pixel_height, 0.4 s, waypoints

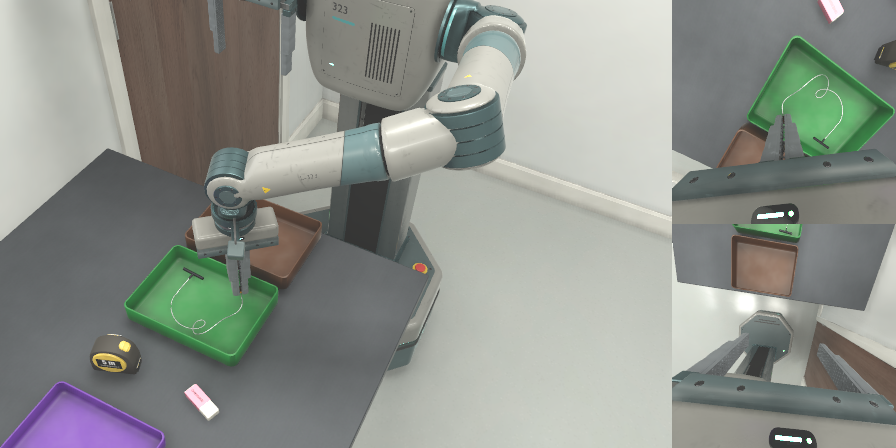R -106 639 1003, 0 100 0, -91 0 42, 128. L -104 887 664, 0 100 0, -96 0 -29, 4. Camera 934, 5 73 68, 100 -7 0

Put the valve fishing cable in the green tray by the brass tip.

R251055295500500500500 L239295020500491501496
